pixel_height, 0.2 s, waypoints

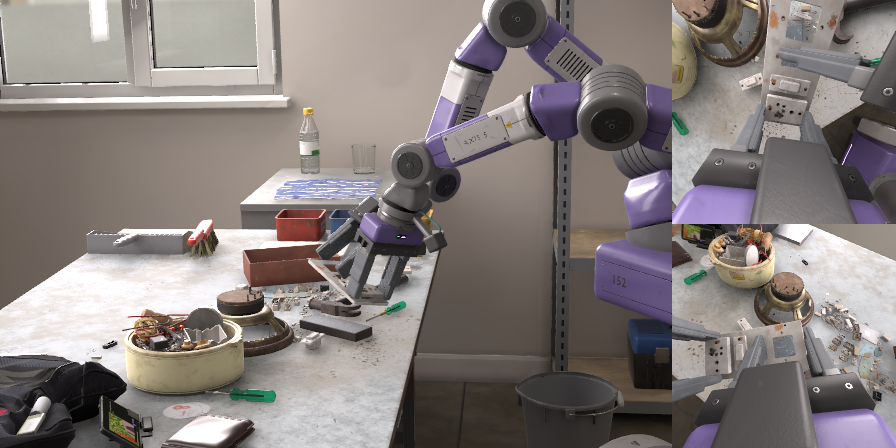R -16 456 1747, -78 56 -30, -49 -24 84, 54. L 40 481 1655, -35 93 14, 81 22 54, 50. Camera 572, -1 22 98, 100 3 0

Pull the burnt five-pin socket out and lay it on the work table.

R334260115500500500486 L370288092501500501486
